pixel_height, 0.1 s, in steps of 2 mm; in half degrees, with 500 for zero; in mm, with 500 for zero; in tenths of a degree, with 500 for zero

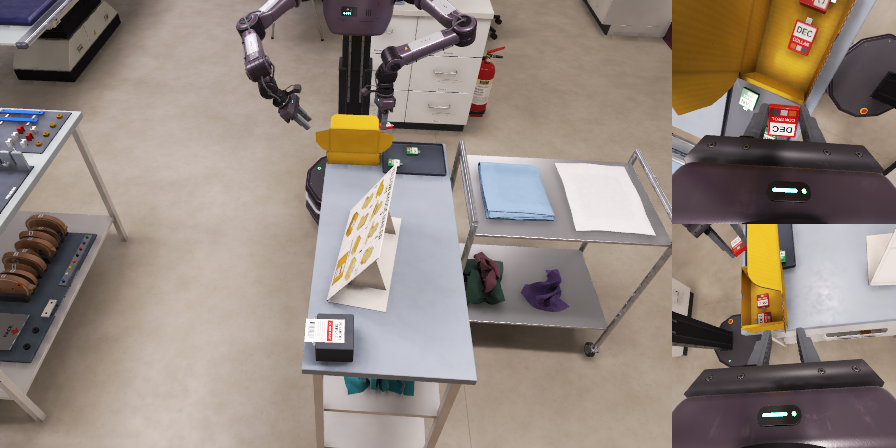R -99 1143 1595, 65 76 6, -6 12 -99, 35. L 199 1229 1707, -3 98 -20, -22 19 96, 43. Base. Camera 2181, 1 73 68, 100 -1 0

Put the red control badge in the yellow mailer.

R306121519 L371126471496516498495
